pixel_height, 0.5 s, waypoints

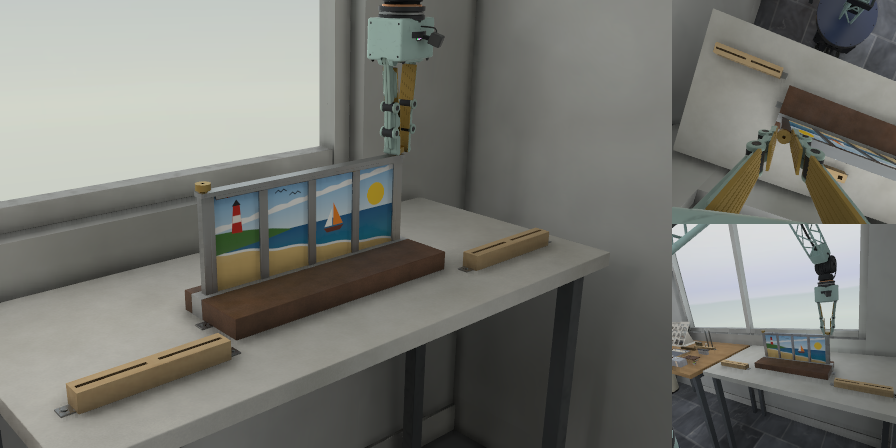R 126 322 1542, 0 100 0, -60 0 -80, 26. Base. Camera 567, 0 31 95, 100 -1 0

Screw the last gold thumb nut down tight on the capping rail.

R397140246500518499511 B500500500
